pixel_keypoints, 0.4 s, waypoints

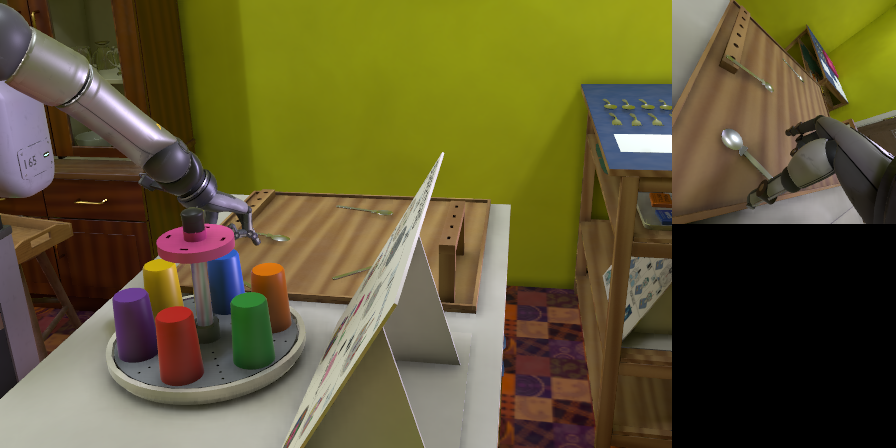R -171 40 1221, 7 94 34, 77 -27 58, 60, tips 13 -10 103, 13 89 104, 5 36 62, -8 33 55. Base. Camera 1336, -4 -93 -37

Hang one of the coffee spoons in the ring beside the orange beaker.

R391412510384525513417509505t500512495i499488495r500500500 B500500500
